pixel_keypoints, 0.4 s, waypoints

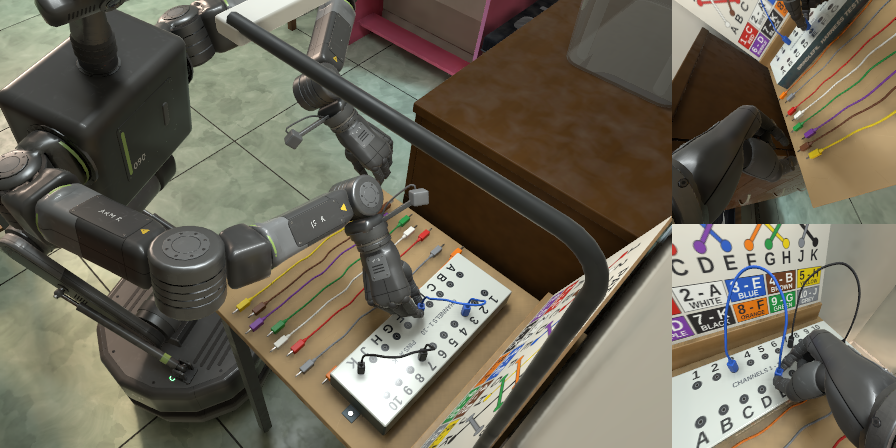R 142 142 935, 52 54 66, -4 78 -62, 0, tips 16 37 124, 16 59 126, 7 45 63, -10 43 56, -22 41 51. L 70 -95 1093, 17 44 88, -76 -51 40, 8, tips 15 -30 125, 15 -63 126, 6 -43 74, -10 -40 66, -21 -39 60. Base. Camera 900, 0 -62 -79

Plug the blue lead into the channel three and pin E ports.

R548572506580615505579630506t503525489i505473488r500500499l501499501 L526379500527423501540435499t500501500i500500500m500500500r500500500l500500499 B500500500
